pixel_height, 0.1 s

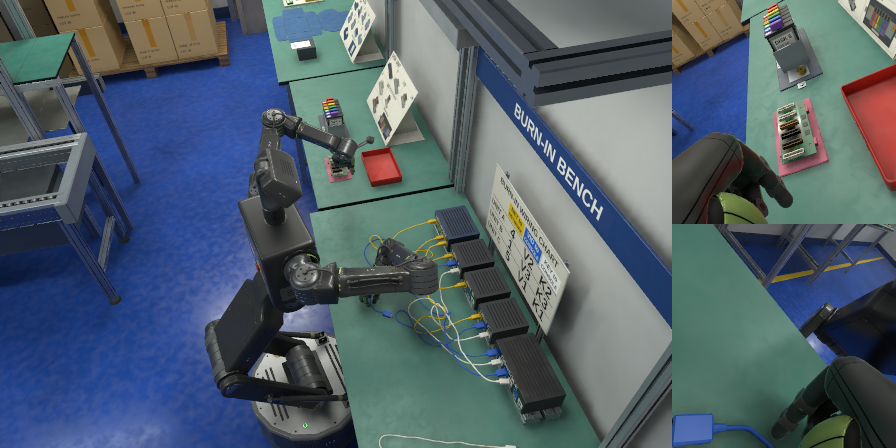R 2 1478 1089, 0 100 -1, -85 -1 -52, 1, tips 15 34 125, 16 57 126, 7 43 70, -10 42 59, -21 39 54. L -50 1327 1649, 15 99 7, 38 0 -92, 9, tips 15 -30 124, 15 -64 125, 6 -43 74, -10 -41 66, -21 -39 60. Base. Camera 1498, -6 70 71, 100 8 0

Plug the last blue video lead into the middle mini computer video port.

R370302020500500500521t500488499i499517499m500500504r500500502l500499505 L350168171500500500499t500500500i500500500m500500500l500500500
